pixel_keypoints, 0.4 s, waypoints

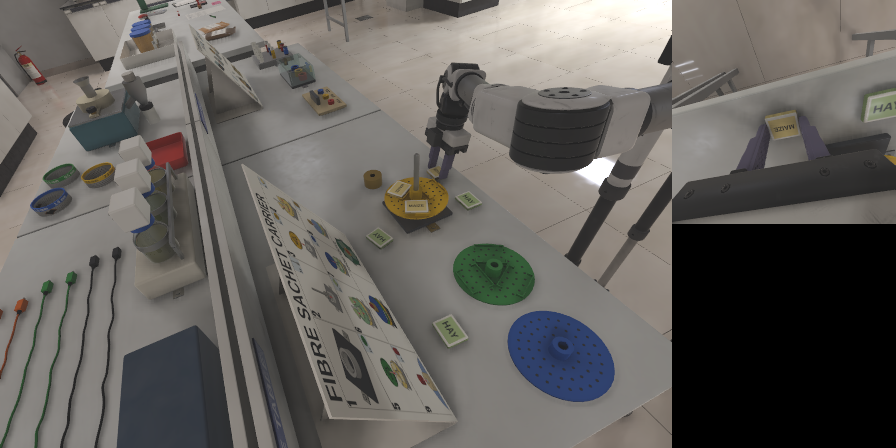R 265 -143 865, -2 74 67, 35 63 -69, 42. Base. Camera 563, -16 -70 -70

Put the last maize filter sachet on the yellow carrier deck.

R612333466595393467607409472 B500500500
